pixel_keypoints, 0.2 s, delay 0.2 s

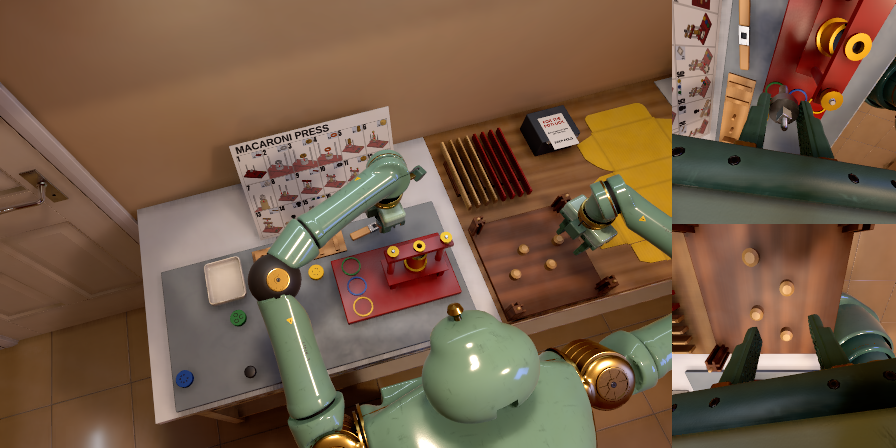R 557 38 1124, 5 43 90, 47 78 -41, 50. L 108 -6 1087, 5 42 90, 35 84 -41, 29. Base. Camera 1240, -5 -43 -90

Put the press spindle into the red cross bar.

R754489500 L586471464586517470575499465 B500500500
